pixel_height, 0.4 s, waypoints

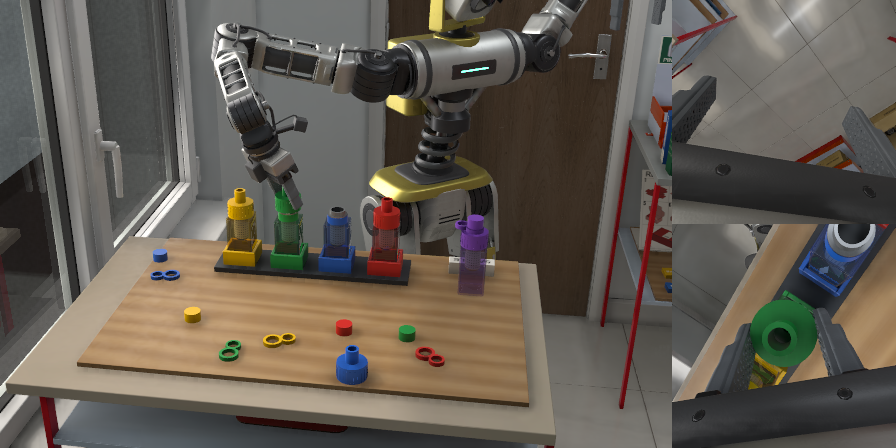R -94 682 1606, 33 91 25, 59 1 -81, 50. L 640 392 1885, 0 100 0, 88 0 48, 110. Base. Camera 847, 0 42 91, 100 0 0

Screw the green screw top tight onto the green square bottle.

R287203150500500500494 L635020455 B500500500
